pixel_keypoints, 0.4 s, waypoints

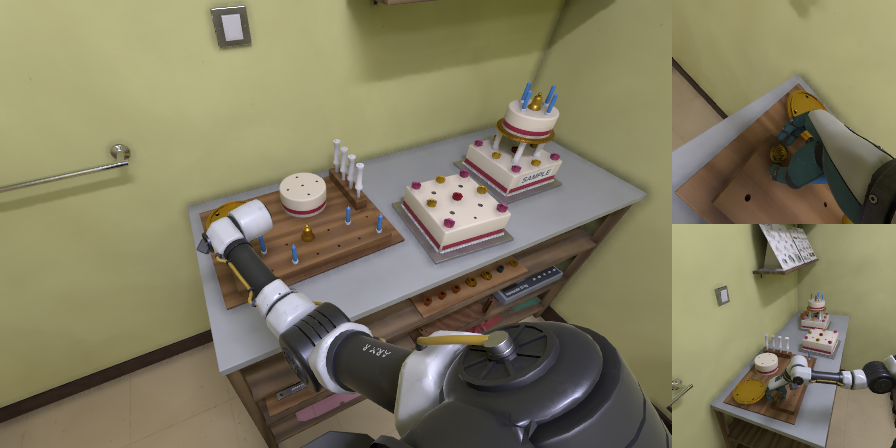R -256 83 862, -1 72 70, -64 -54 55, 39, tips 14 20 124, 24 74 125, 6 74 125, -10 40 66, -22 39 60. Base. Head -41 44. Camera 717, 0 -72 -70

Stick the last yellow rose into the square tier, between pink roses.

R394499505408555507399539502t501505500i500495500m500495500r500500500l500500500 B500500500 E500500
